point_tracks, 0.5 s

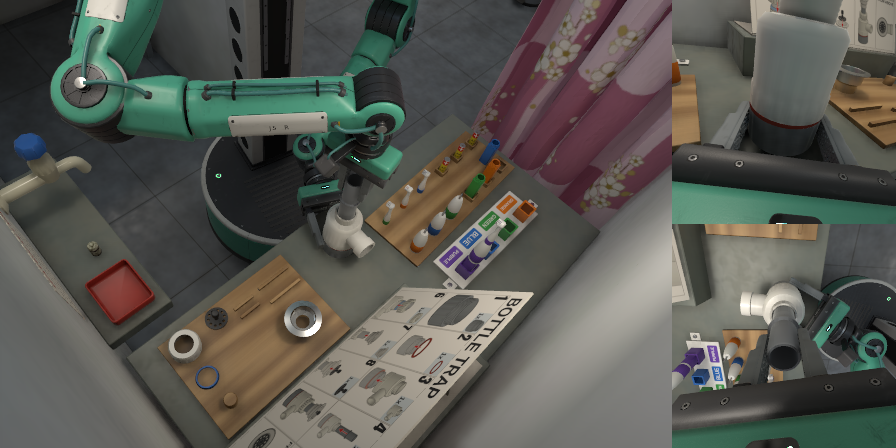R 30 -62 840, -13 50 86, -83 -53 18, 31. L 6 27 1001, 30 88 -36, -94 21 -25, 71. Base. Camera 1696, 11 -49 -86
0: (364.9, 142.5, 0.738)
1: (364.6, 194.7, 0.836)
2: (340.1, 179.6, 0.845)
10: (321.1, 186.3, 1.045)
11: (316.7, 241.1, 0.990)
12: (358.3, 231.4, 1.013)
base: (0.000, 0.000, 0.000)

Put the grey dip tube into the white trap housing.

0: (360.3, 160.1, 0.776)
1: (359.9, 207.5, 0.874)
2: (338.2, 194.0, 0.883)
10: (321.1, 186.4, 1.045)
11: (318.2, 240.8, 0.990)
12: (357.0, 231.8, 1.012)
